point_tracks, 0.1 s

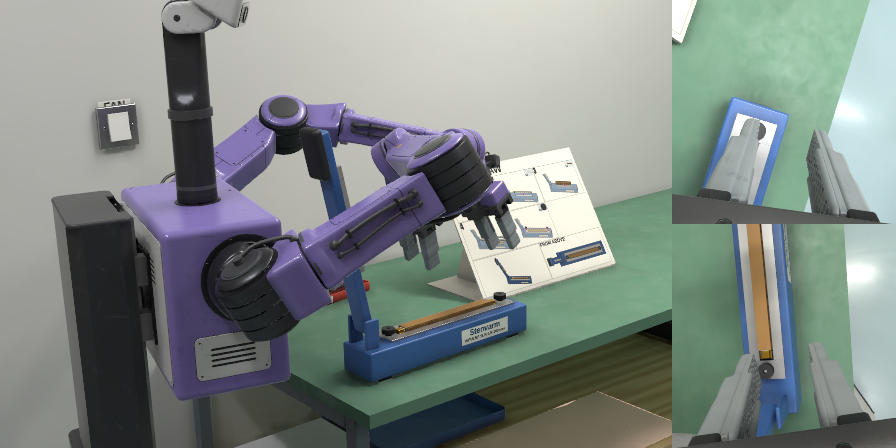R 150 56 1800, 23 80 56, 65 30 -69, 40. L 324 33 1998, 44 83 35, 67 -4 -74, 40. Base. Camera 736, -5 -97 -25
0: (407.8, 199.3, 1.733)
1: (408.4, 249.3, 1.821)
2: (432.9, 260.4, 1.779)
10: (477.4, 188.1, 1.956)
11: (514.0, 239.3, 1.975)
12: (489.6, 240.2, 2.020)
base: (0.000, 0.000, 0.000)

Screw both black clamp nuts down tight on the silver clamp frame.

0: (410.8, 195.0, 1.720)
1: (412.2, 243.3, 1.812)
2: (437.3, 254.6, 1.771)
10: (475.4, 185.1, 1.952)
11: (514.4, 234.6, 1.972)
12: (490.4, 236.1, 2.018)
